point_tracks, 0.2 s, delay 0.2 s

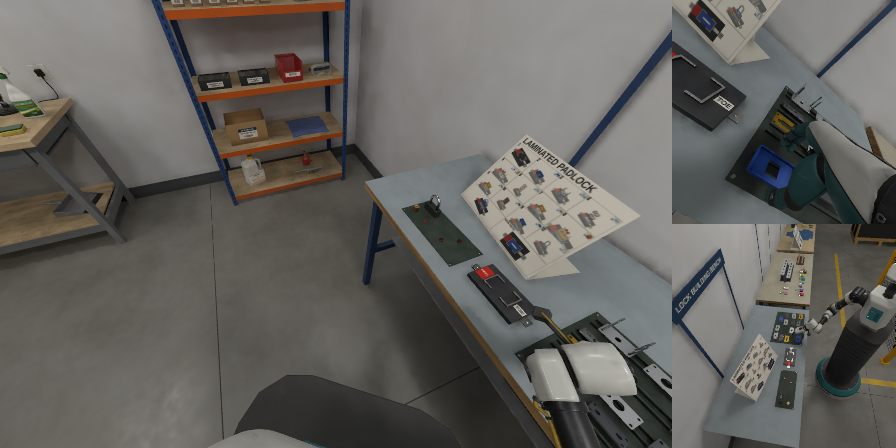R 518 330 580, 1 69 73, 93 -26 24, 62, tips 15 8 124, 24 86 125, 6 85 125, -10 40 66, -21 39 60. Base. Camera 691, 0 -69 -73
0: (596.4, 348.0, 0.493)
1: (544.6, 371.9, 0.570)
2: (570.1, 357.8, 0.590)
3: (0.015, 0.008, 0.124)
4: (0.024, 0.086, 0.125)
5: (0.006, 0.085, 0.125)
6: (-0.010, 0.040, 0.066)
7: (-0.021, 0.039, 0.060)
base: (0.000, 0.000, 0.000)

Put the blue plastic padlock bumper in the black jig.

0: (590.1, 350.4, 0.505)
1: (540.0, 373.2, 0.582)
2: (565.4, 359.7, 0.602)
5: (0.007, 0.085, 0.125)
6: (-0.010, 0.040, 0.067)
base: (0.000, 0.000, 0.001)
